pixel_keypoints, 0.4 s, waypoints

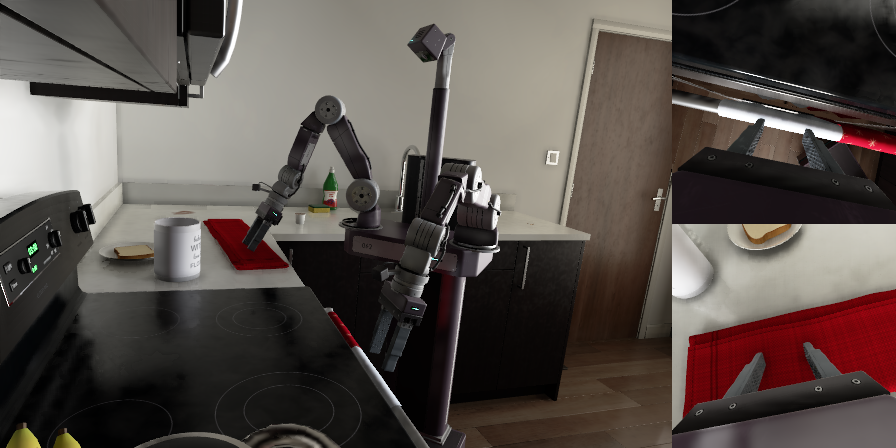R -286 66 1589, -52 85 -3, -39 -21 89, 66. L 95 272 992, -32 94 13, -28 -22 93, 66. Camera 1354, 7 -98 -20

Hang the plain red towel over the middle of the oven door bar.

R432483500416534500410525500 L561627503534691502550722502
